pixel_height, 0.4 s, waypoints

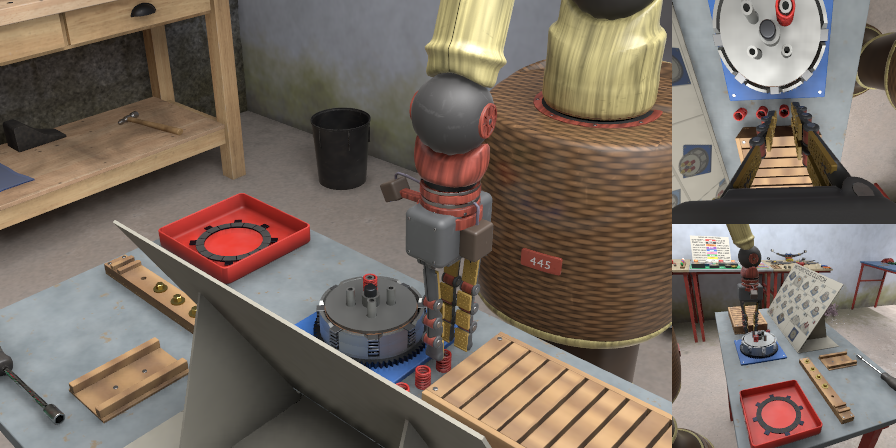R 108 570 746, 1 100 0, 71 -1 71, 24. Camera 620, -2 49 87, 100 3 0

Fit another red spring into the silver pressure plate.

R443345035
